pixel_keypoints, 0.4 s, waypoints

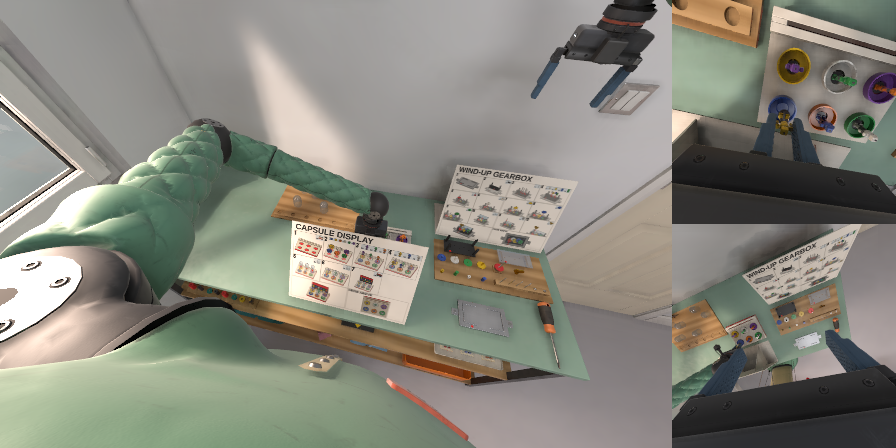R 529 -294 531, 0 61 79, 93 29 -23, 110. L 126 69 903, 0 61 79, 98 17 -14, 22. Base. Head 22 52. Camera 838, 0 -61 -79

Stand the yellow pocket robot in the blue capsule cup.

R777209501696301501761315501 L534496502534525502527523501 B500500500 E500499
